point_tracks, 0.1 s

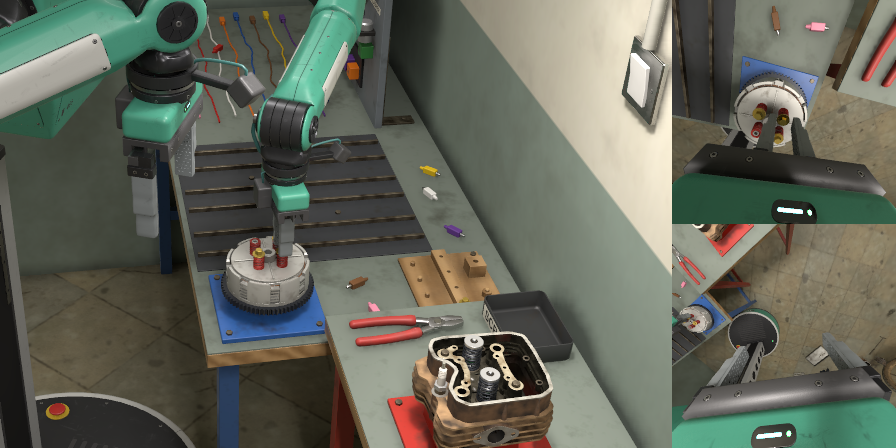R -176 -32 1162, -6 82 56, -20 54 -82, 110. L -82 29 1736, -6 83 55, 28 54 -79, 23. Base. Camera 1138, 5 -83 -56
0: (162.2, 89.3, 1.094)
1: (185.1, 161.2, 1.215)
2: (144.6, 226.7, 1.109)
10: (284.3, 175.5, 1.670)
11: (285.3, 249.5, 1.719)
12: (278.5, 234.1, 1.753)
base: (0.000, 0.000, 0.000)

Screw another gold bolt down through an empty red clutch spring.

0: (162.0, 89.4, 1.094)
1: (185.0, 161.4, 1.215)
2: (144.5, 226.8, 1.109)
10: (284.5, 175.6, 1.671)
11: (288.6, 247.5, 1.726)
12: (275.0, 236.1, 1.749)
